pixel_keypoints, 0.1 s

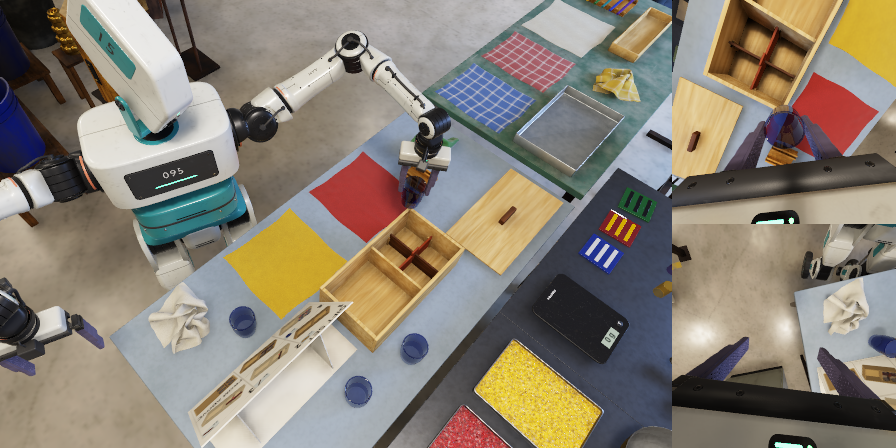R -578 280 946, -4 54 84, 91 -34 26, 128. L 226 -103 1281, -4 53 84, -99 -15 5, 65. Base. Camera 1211, 4 -54 -84

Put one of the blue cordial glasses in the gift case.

R200667500 L588422482566459483593466483 B500500500
